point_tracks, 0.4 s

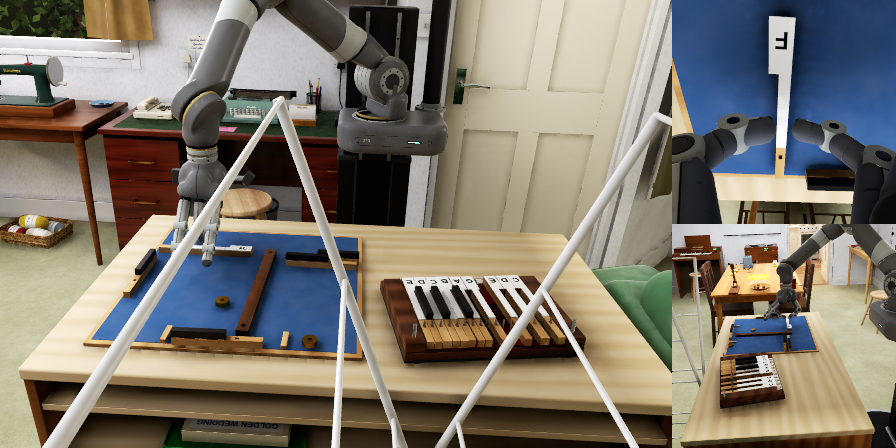R -273 29 1162, -3 91 42, -5 42 -91, 14, tips 0 -20 158, 30 125 157, 0 17 160, -30 124 157. Base. Camera 570, 3 -91 -42
0: (203.7, 183.8, 1.112)
1: (209.7, 233.0, 1.177)
2: (205.6, 239.9, 1.146)
3: (0.000, -0.020, 0.158)
4: (0.030, 0.125, 0.157)
5: (0.000, 0.017, 0.160)
6: (-0.030, 0.124, 0.157)
base: (0.000, 0.000, 0.000)

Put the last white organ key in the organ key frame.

0: (204.3, 188.7, 1.115)
1: (210.1, 237.5, 1.180)
2: (206.0, 244.4, 1.150)
3: (0.000, -0.019, 0.158)
4: (0.030, 0.125, 0.156)
6: (-0.030, 0.125, 0.157)
